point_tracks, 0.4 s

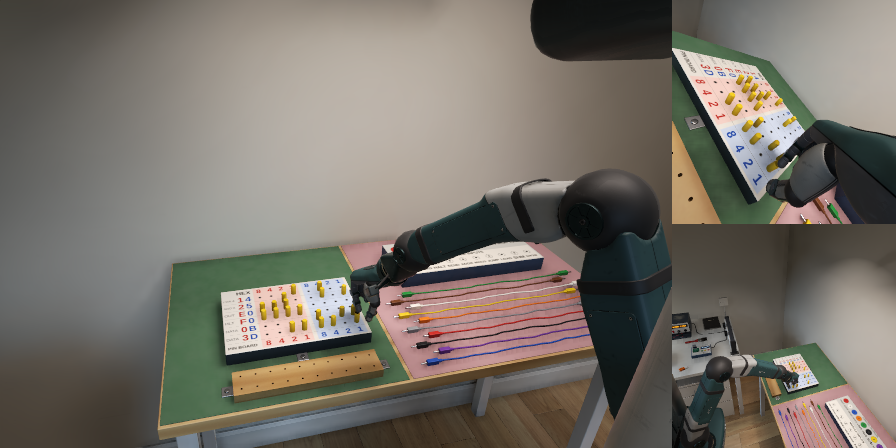R 60 189 1011, -3 89 46, -54 -40 74, 9, tips 15 29 124, 15 65 125, 7 42 72. Camera 692, 3 -89 -45
0: (366.3, 263.5, 0.955)
1: (366.7, 314.1, 1.000)
2: (358.9, 306.9, 1.021)
3: (0.015, 0.029, 0.124)
4: (0.015, 0.065, 0.125)
5: (0.007, 0.042, 0.072)

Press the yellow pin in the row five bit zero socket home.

0: (366.3, 272.5, 0.966)
1: (367.2, 322.6, 1.009)
2: (359.2, 315.2, 1.031)
4: (0.015, 0.064, 0.126)
5: (0.006, 0.043, 0.073)
